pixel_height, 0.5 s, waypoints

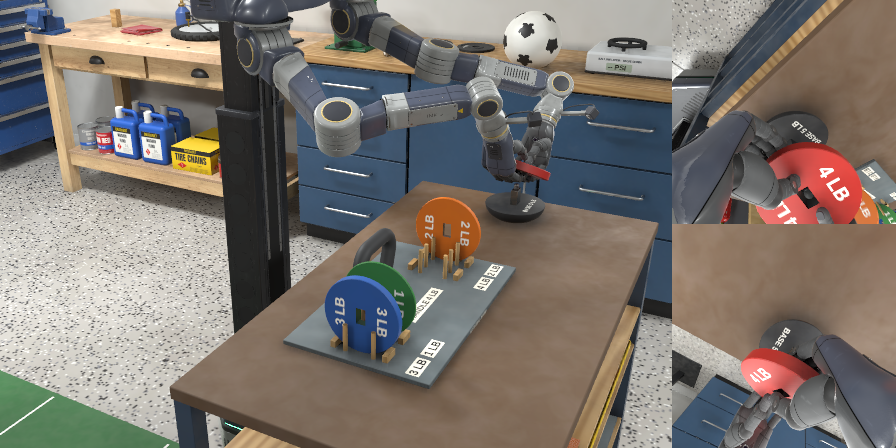R 408 592 1621, 60 34 72, -16 94 -30, 19, tips 17 36 123, 21 76 127, 4 65 129, -13 70 123, -28 66 110. L 435 630 1671, -54 17 -82, -6 -98 -17, 20, tips 16 -29 124, 20 -65 126, 4 -63 125, -12 -65 121, -28 -60 109. Base. Camera 729, -1 41 91, 100 2 0

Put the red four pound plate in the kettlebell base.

R520161137495494505521t499485502i500501498m500511495r501508498l501512499 L526168099508498494483t499488497i500511497m500505498r500502499l500500500 B500500500
